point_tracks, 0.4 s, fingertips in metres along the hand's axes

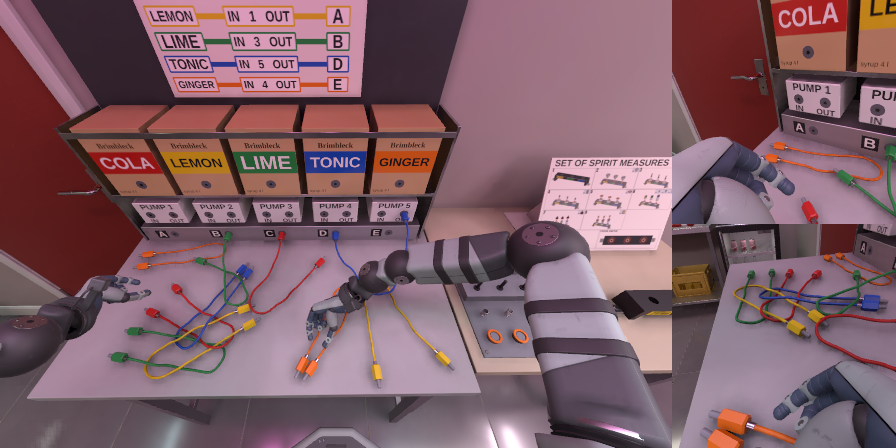R -42 269 573, -22 98 -2, -85 -18 50, 16, tips 12 19 104, 13 60 106, 5 37 62, -8 34 56. L -412 133 514, 37 17 92, 82 41 -40, 18, tips 13 -18 104, 13 -60 105, 5 -37 62, -8 -34 56. Base. Head 0 45. Camera 649, 0 -71 -71
0: (328.3, 287.7, 0.576)
1: (323.5, 341.5, 0.564)
2: (310.8, 335.0, 0.582)
3 thumb: (0.012, 0.019, 0.104)
4 index: (0.013, 0.060, 0.106)
5 middle: (0.005, 0.037, 0.062)
6 ring: (-0.008, 0.034, 0.056)
10: (57.8, 292.0, 0.404)
11: (142.6, 291.4, 0.507)
12: (133.7, 282.2, 0.522)
13 thumb: (0.013, -0.018, 0.104)
14 index: (0.013, -0.060, 0.105)
15 middle: (0.005, -0.037, 0.062)
16 ring: (-0.008, -0.034, 0.056)
base: (0.000, 0.000, 0.000)
head: (0.001, 0.785)

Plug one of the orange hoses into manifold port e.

0: (319.5, 296.8, 0.577)
1: (310.9, 348.4, 0.574)
2: (297.8, 341.4, 0.586)
4 index: (0.012, 0.059, 0.105)
5 middle: (0.005, 0.037, 0.063)
6 ring: (-0.009, 0.034, 0.056)
10: (57.9, 291.9, 0.405)
11: (142.6, 291.4, 0.507)
12: (133.7, 282.2, 0.522)
13 thumb: (0.013, -0.018, 0.105)
16 ring: (-0.008, -0.034, 0.055)
